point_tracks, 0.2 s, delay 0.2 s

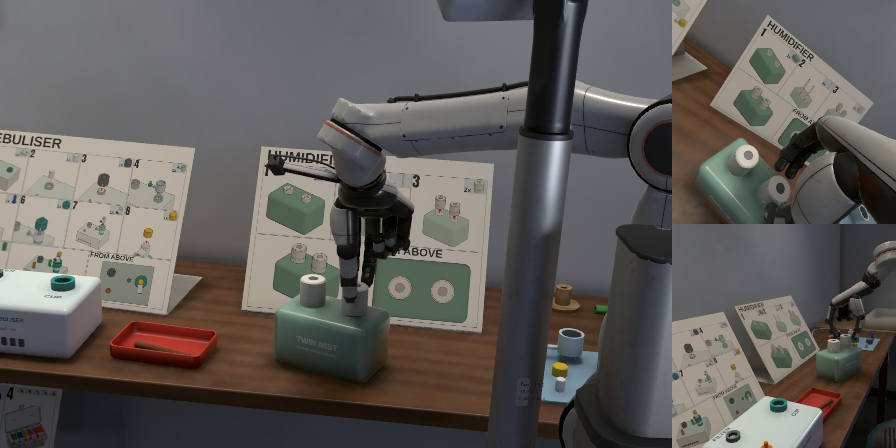R 29 87 1488, -3 95 30, 23 -29 93, 45, tips 21 33 176, 33 99 178, 9 100 178, -14 58 94, -30 55 84. Camera 688, 5 -95 -31
0: (356.9, 204.7, 1.451)
1: (349.7, 287.9, 1.457)
2: (358.7, 273.1, 1.518)
3: (0.021, 0.033, 0.176)
4: (0.033, 0.099, 0.178)
5: (0.009, 0.100, 0.178)
6: (-0.014, 0.058, 0.094)
7: (-0.030, 0.055, 0.084)

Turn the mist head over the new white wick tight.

0: (358.2, 207.1, 1.450)
1: (360.9, 289.5, 1.462)
2: (348.1, 275.6, 1.513)
3: (0.021, 0.037, 0.176)
4: (0.033, 0.095, 0.178)
5: (0.009, 0.095, 0.178)
